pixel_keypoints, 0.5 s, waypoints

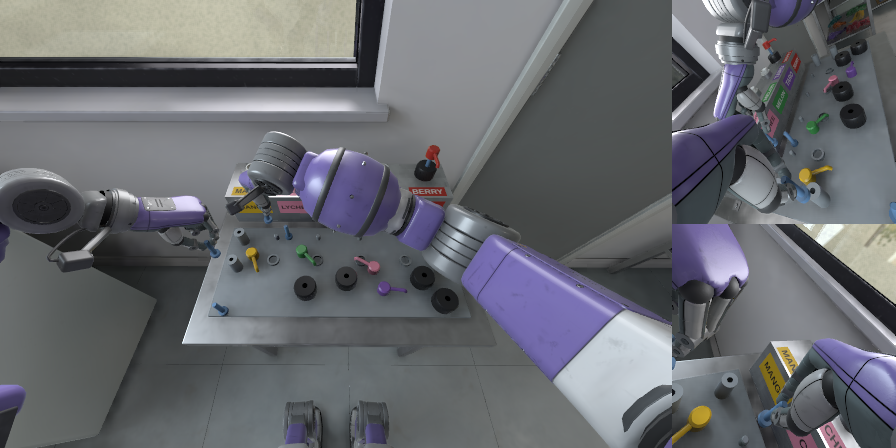R -165 -36 538, -2 56 83, -64 -64 41, 0, tips 15 37 124, 16 56 125, 6 44 64, -10 42 57. L -259 37 469, 2 56 83, -81 50 -32, 0, tips 15 -37 124, 16 -57 125, 7 -44 65, -10 -41 57. Base. Head 0 55. Camera 547, 0 -57 -82

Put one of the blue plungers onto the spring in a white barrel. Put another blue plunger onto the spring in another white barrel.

R451344460463423467457415467t501513495i502487495m500501499r500501500 L348366519377446513385439517t501489496i502511496m500499497r500499499 B500500500 E500500
